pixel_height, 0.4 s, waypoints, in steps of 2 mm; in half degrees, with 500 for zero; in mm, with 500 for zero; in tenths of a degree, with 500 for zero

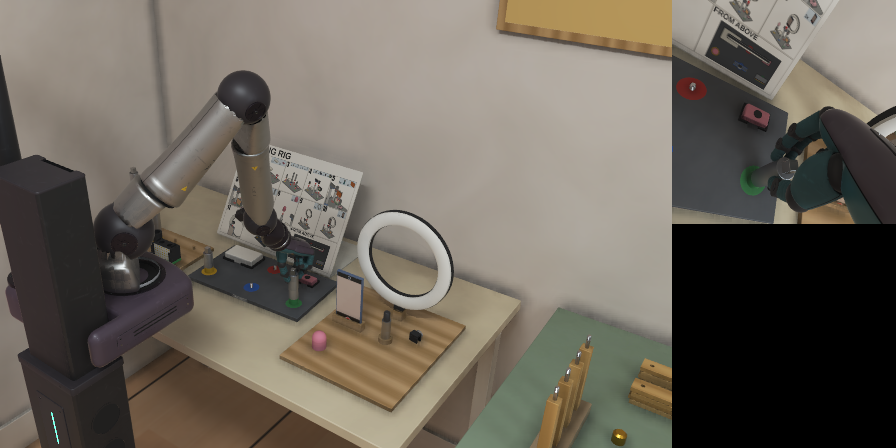R -89 943 1483, -1 100 1, 69 0 72, 16, tips 14 30 124, 24 59 125, 6 64 125, -10 41 61, -21 40 55. Base. Camera 1781, 1 47 88, 100 -2 0

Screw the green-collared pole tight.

R293274420499599498485t505522493i498491497m500490496r500500497l500501497 B500500500
